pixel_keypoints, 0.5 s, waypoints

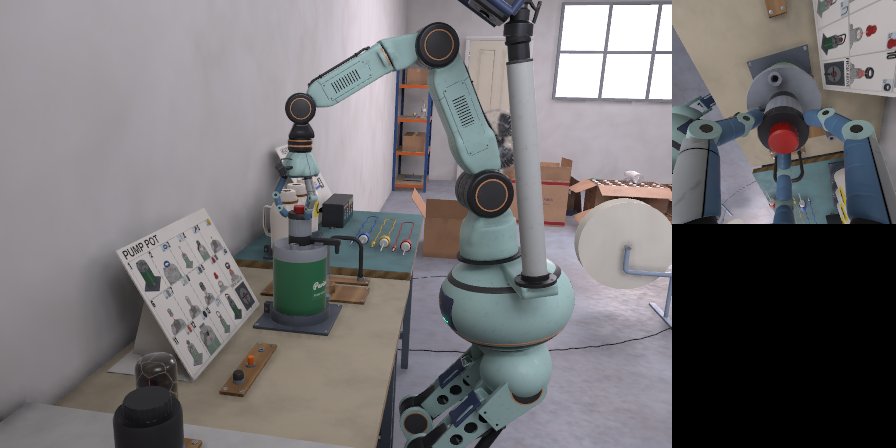R -90 -31 1392, -2 97 23, -56 -20 80, 54, tips 0 -35 146, 30 16 146, -32 19 146. Base. Camera 582, 2 -97 -24

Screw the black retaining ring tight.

R463408499461484500464477499t500508498i489494497m512492496 B500500500
